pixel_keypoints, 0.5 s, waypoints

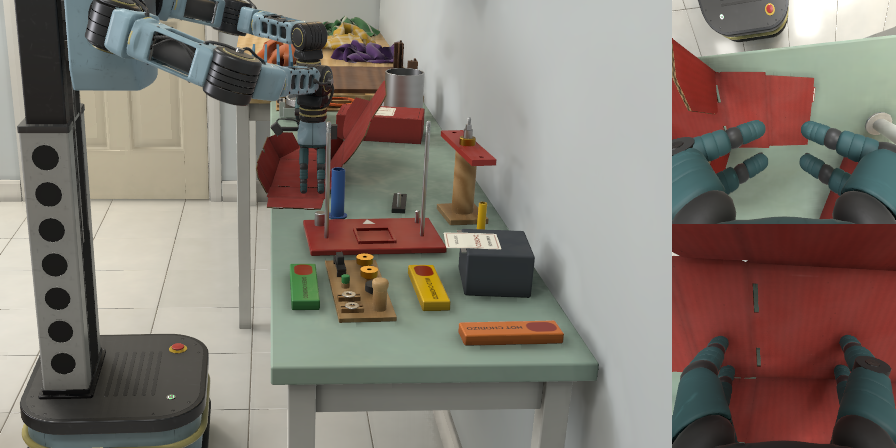R -52 -101 2067, -2 94 35, -2 -35 94, 112, tips 19 -66 131, 19 66 131, -19 66 131, -19 -66 131. L -70 -242 2304, -2 94 35, 4 -35 94, 30, tips 19 22 109, 19 -24 110, -19 -23 110, -19 23 110. Base. Camera 644, 2 -94 -35

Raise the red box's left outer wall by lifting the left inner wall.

R475361501474451504475427499t500506502i500488504m500494502r500509503 L472301507472369505470375509t500496499i500507497m500507497r500493497 B500500500
